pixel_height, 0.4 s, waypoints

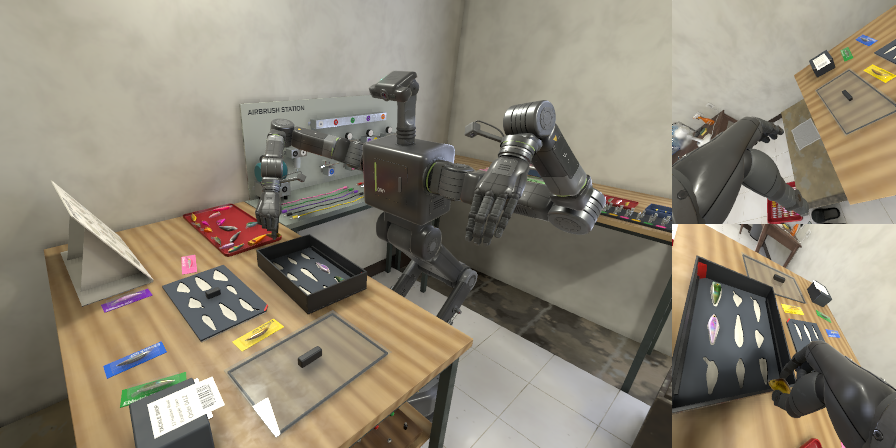R -204 520 1091, -1 100 1, -1 1 -100, 9, tips 15 31 124, 15 65 125, 7 45 63, -10 43 56, -22 42 51. L 294 296 651, 0 100 0, 65 0 76, 96, tips 15 12 123, 21 -106 124, 4 -106 125, -13 -107 122, -28 -104 102. Base. Camera 625, 0 41 91, 100 0 0

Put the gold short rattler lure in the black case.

R281241100499558500491t500504499i500496499m500500501r500499501l500500500 L483225330500501500500 B500500500
